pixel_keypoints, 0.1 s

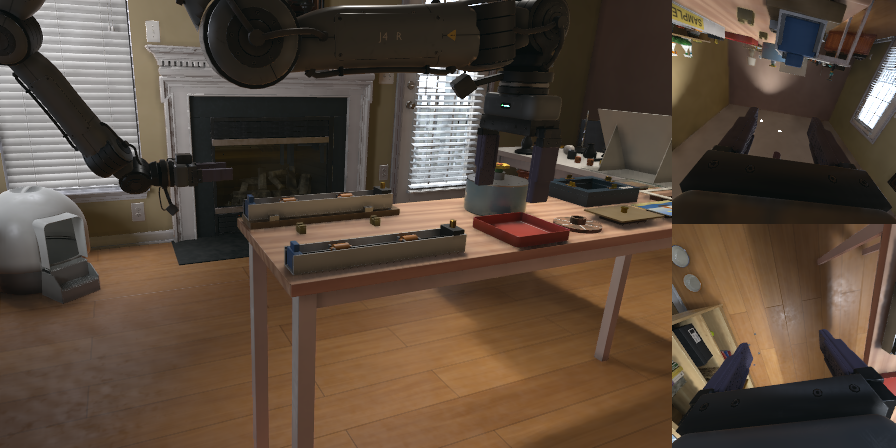R 243 -55 686, -3 95 30, -40 -29 87, 94. L -279 -132 1222, 92 -9 39, -40 -28 87, 70. Base. Camera 399, 3 -95 -30

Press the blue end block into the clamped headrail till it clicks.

done
